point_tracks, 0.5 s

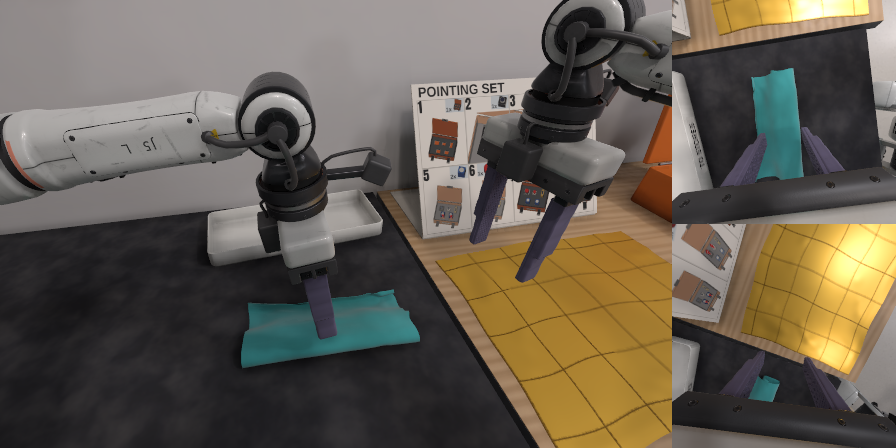R 223 37 440, 0 80 59, 42 54 -73, 70. L -20 110 440, 12 78 61, 22 58 -79, 64. Base. Camera 418, 0 -81 -59
0: (533.3, 170.1, 0.368)
1: (476.3, 231.7, 0.473)
2: (529.7, 272.5, 0.407)
10: (304.5, 236.7, 0.367)
11: (326.2, 330.7, 0.407)
12: (314.9, 282.0, 0.473)
base: (0.000, 0.000, 0.000)

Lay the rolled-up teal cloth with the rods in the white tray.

0: (566.1, 163.6, 0.355)
1: (500.2, 229.1, 0.459)
2: (559.8, 270.4, 0.393)
10: (315.5, 249.9, 0.370)
11: (336.8, 342.2, 0.409)
12: (325.5, 292.0, 0.475)
